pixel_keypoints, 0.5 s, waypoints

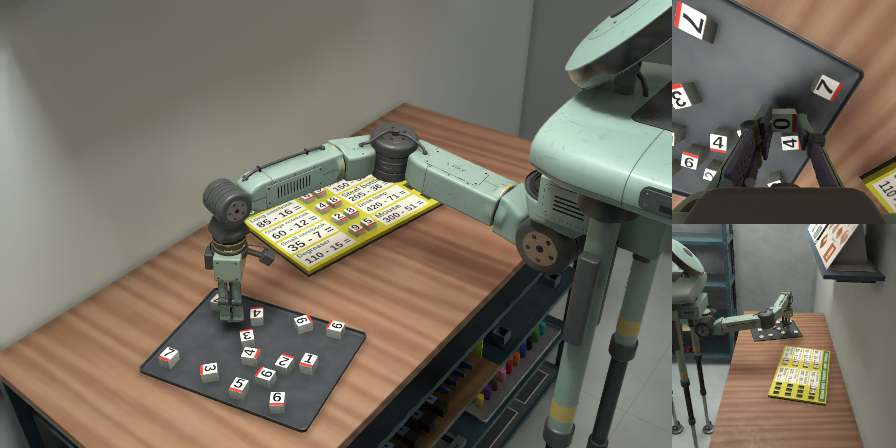R -205 162 1479, -3 82 57, 3 -57 82, 31. Base. Camera 1025, -4 -82 -57

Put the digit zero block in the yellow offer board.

R420481527418562530427543524 B500500500
